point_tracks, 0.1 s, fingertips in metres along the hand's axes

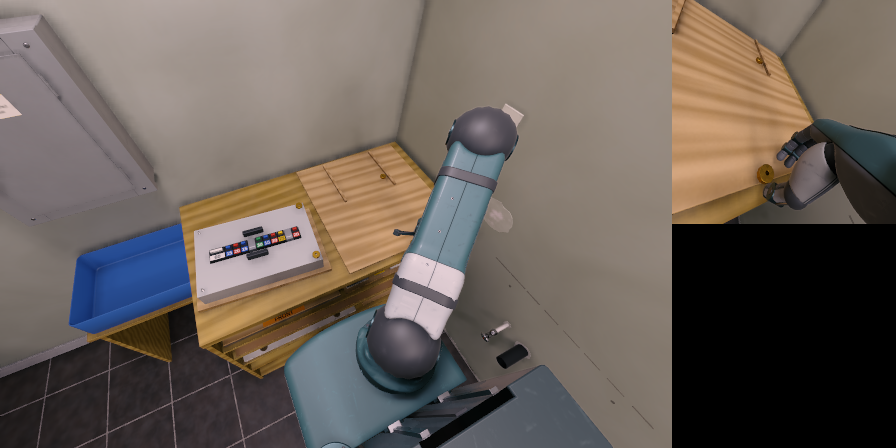R 296 56 980, 2 59 80, 41 -74 54, 36, tips 15 22 125, 21 72 125, 4 72 125. Base. Head -24 54. Camera 870, 0 -59 -81
0: (424.5, 218.5, 0.884)
1: (414.3, 244.4, 0.965)
2: (418.1, 232.7, 0.995)
3 thumb: (0.015, 0.022, 0.125)
4 index: (0.021, 0.072, 0.125)
5 middle: (0.004, 0.072, 0.125)
base: (0.000, 0.000, 0.000)
head: (-0.426, 0.941)

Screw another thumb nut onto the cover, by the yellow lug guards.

0: (420.8, 220.2, 0.896)
1: (411.2, 245.7, 0.978)
2: (414.8, 234.0, 1.008)
head: (-0.425, 0.940)
